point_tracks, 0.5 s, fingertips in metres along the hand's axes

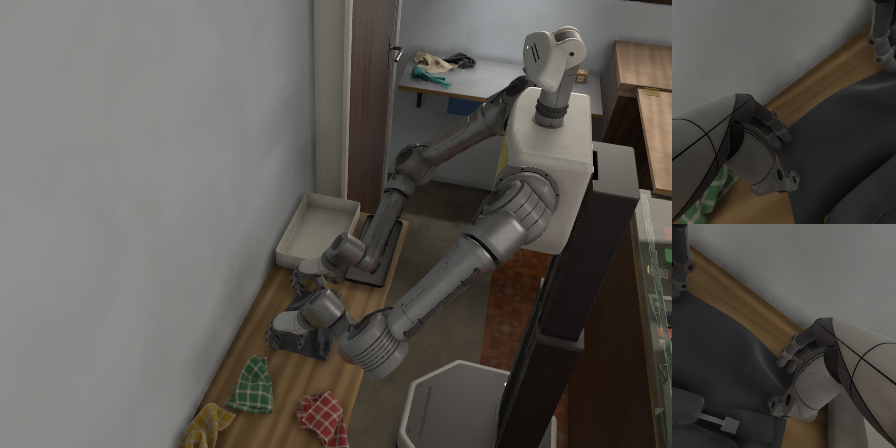R -82 210 1815, -3 75 66, -96 -21 20, 41, tips 14 21 134, 25 78 135, 7 78 135, -11 79 131. L -133 329 1677, -3 75 66, 96 21 -19, 40, tips 14 -21 134, 25 -77 136, 7 -78 135, -11 -77 132. Base. Camera 1371, 1 -75 -66
0: (307.6, 264.4, 1.736)
1: (317.3, 294.8, 1.809)
2: (298.2, 290.1, 1.821)
3 thumb: (0.014, 0.021, 0.134)
4 index: (0.025, 0.078, 0.135)
5 middle: (0.007, 0.078, 0.135)
6 ring: (-0.011, 0.079, 0.131)
10: (286.6, 312.9, 1.598)
11: (297.7, 343.5, 1.671)
12: (277.4, 338.2, 1.683)
13 thumb: (0.014, -0.021, 0.134)
14 index: (0.025, -0.077, 0.136)
15 middle: (0.007, -0.078, 0.135)
16 ring: (-0.011, -0.077, 0.132)
base: (0.000, 0.000, 0.000)

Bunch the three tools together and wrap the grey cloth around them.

0: (310.0, 265.1, 1.735)
1: (317.2, 294.9, 1.810)
2: (302.7, 291.4, 1.819)
3 thumb: (0.014, 0.027, 0.134)
4 index: (0.025, 0.068, 0.135)
5 middle: (0.007, 0.068, 0.135)
6 ring: (-0.011, 0.069, 0.131)
10: (289.1, 313.7, 1.597)
11: (297.1, 343.5, 1.673)
12: (282.5, 339.7, 1.681)
13 thumb: (0.015, -0.029, 0.134)
14 index: (0.025, -0.065, 0.136)
15 middle: (0.007, -0.068, 0.135)
16 ring: (-0.011, -0.065, 0.132)
